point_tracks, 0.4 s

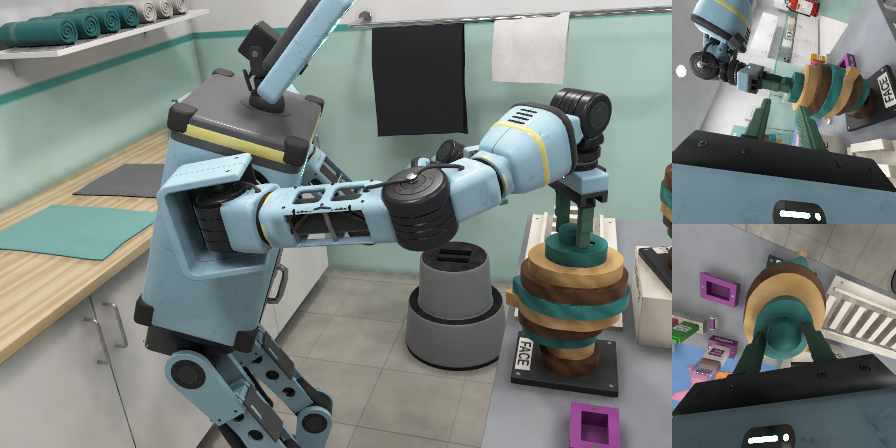R 400 14 1076, 10 90 41, -20 -39 90, 53. L 324 -68 1249, 25 38 -89, 10 90 42, 37. Base. Camera 765, -10 -90 -42
0: (575.5, 164.7, 1.026)
1: (583.6, 240.5, 1.043)
2: (560.2, 223.1, 1.109)
10: (472.6, 169.4, 1.356)
11: (499.7, 201.5, 1.261)
12: (500.0, 174.9, 1.238)
base: (0.000, 0.000, 0.000)

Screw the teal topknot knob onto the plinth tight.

0: (575.5, 164.6, 1.027)
1: (585.6, 239.9, 1.044)
2: (558.4, 223.4, 1.109)
10: (472.5, 169.5, 1.356)
11: (499.6, 201.6, 1.261)
12: (499.9, 174.9, 1.238)
